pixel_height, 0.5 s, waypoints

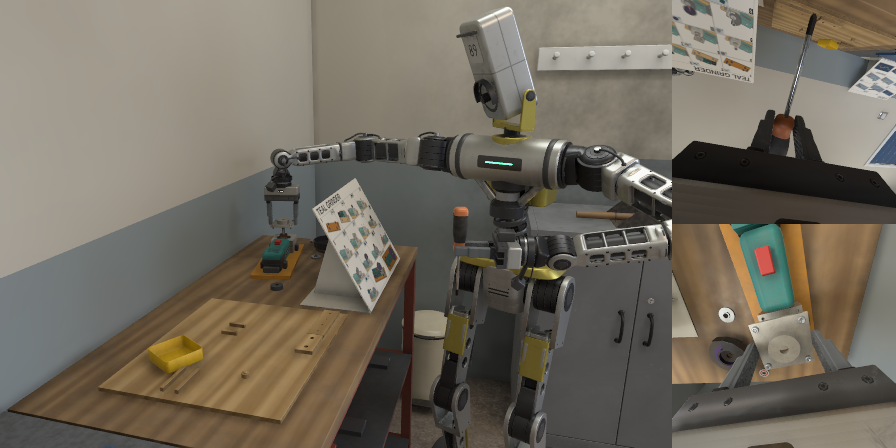R -182 469 1719, -1 100 0, -100 -1 9, 73. L 266 368 1105, -99 0 16, -16 0 -99, 26. Base. Camera 584, 0 27 96, 100 1 0

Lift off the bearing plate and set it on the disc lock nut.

R279222135500500500490 L459247216500500500474 B500500500
